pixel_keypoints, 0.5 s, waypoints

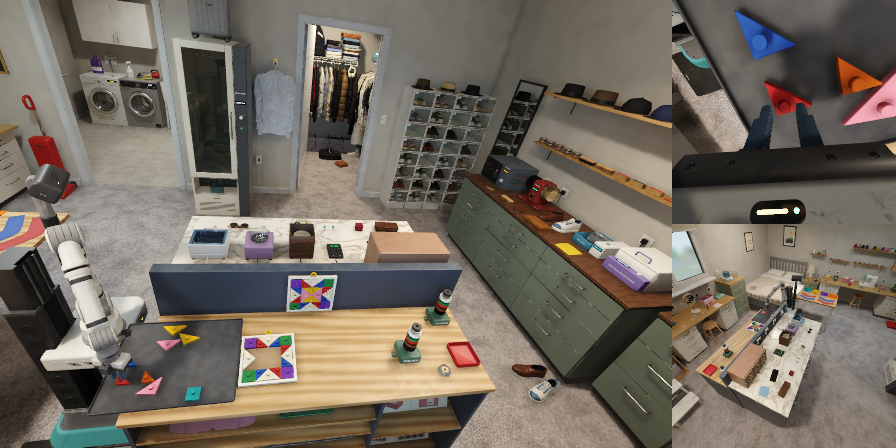R -827 578 1170, -13 84 53, 99 14 1, 27. Base. Camera 1255, 13 -84 -53

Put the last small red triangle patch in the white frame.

R276700507278727507291730507 B500500500
